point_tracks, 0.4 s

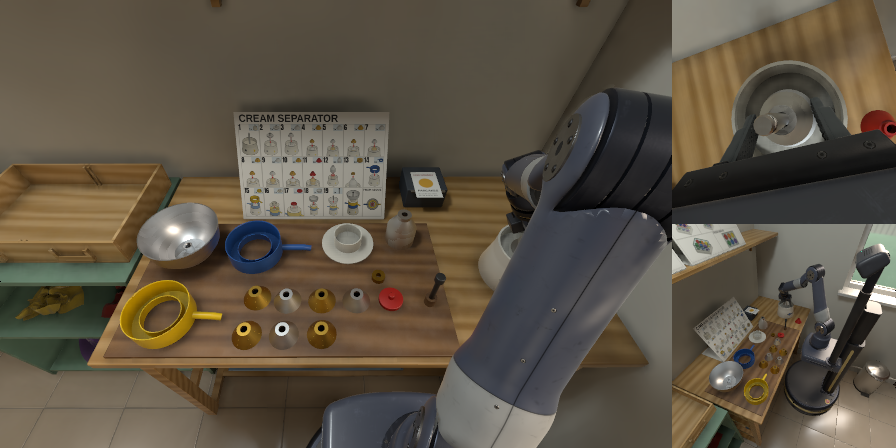R 452 41 696, 49 58 64, -1 74 -67, 66. Base. Head 0 48. Camera 680, 0 -67 -74
0: (530.8, 208.6, 0.619)
1: (527.4, 227.0, 0.725)
2: (543.8, 256.8, 0.668)
base: (0.000, 0.000, 0.000)
head: (0.003, 0.837)

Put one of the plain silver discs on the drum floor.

0: (526.7, 214.5, 0.632)
1: (524.4, 232.5, 0.736)
2: (539.1, 260.2, 0.682)
head: (0.004, 0.837)
